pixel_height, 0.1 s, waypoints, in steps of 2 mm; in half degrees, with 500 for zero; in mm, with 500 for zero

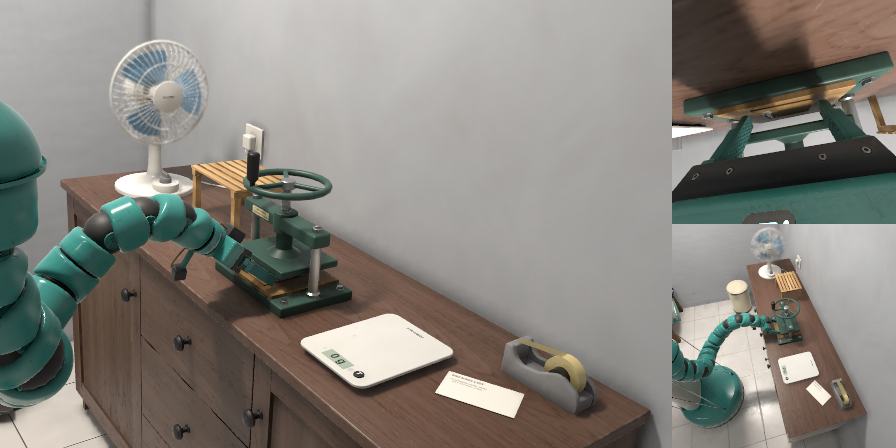R -109 587 1303, 62 62 48, -61 0 79, 93. Camera 1375, 3 35 94, 100 -8 0

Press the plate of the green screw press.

R246264402500500500503
